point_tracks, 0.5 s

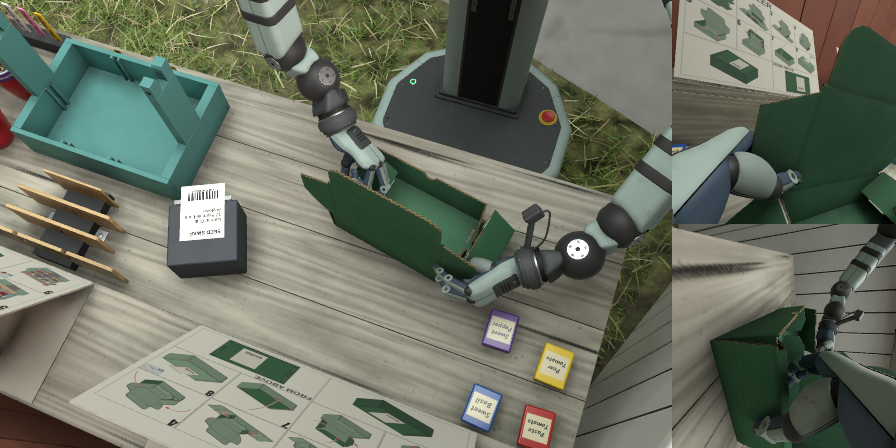R 42 -55 1160, -11 83 54, 86 35 -37, 47, tips 12 9 105, 20 69 105, 5 69 105, -8 34 56. L 164 69 1054, -73 -25 63, 54 -78 32, 0, tips 14 -35 104, 20 -45 105, 4 -44 105, -8 -37 47. Base. Camera 1111, -10 -36 -93
0: (369.3, 126.1, 1.095)
1: (342.7, 183.9, 1.172)
2: (377.2, 197.0, 1.148)
3: (0.012, 0.009, 0.105)
4: (0.020, 0.069, 0.105)
5: (0.005, 0.069, 0.105)
6: (-0.008, 0.034, 0.056)
10: (510.9, 292.0, 0.978)
11: (444.6, 262.3, 1.057)
12: (438.2, 272.6, 1.051)
13: (0.014, -0.035, 0.104)
14: (0.020, -0.045, 0.105)
15: (0.004, -0.044, 0.105)
16: (-0.008, -0.037, 0.047)
base: (0.000, 0.000, 0.000)

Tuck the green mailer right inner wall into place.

0: (368.5, 127.0, 1.093)
1: (343.6, 184.2, 1.172)
2: (376.9, 197.0, 1.148)
3: (0.012, 0.012, 0.105)
4: (0.020, 0.068, 0.105)
10: (511.6, 289.1, 0.985)
11: (445.6, 260.2, 1.064)
12: (439.3, 270.5, 1.058)
13: (0.015, -0.064, 0.088)
14: (0.015, -0.027, 0.097)
15: (0.004, -0.030, 0.096)
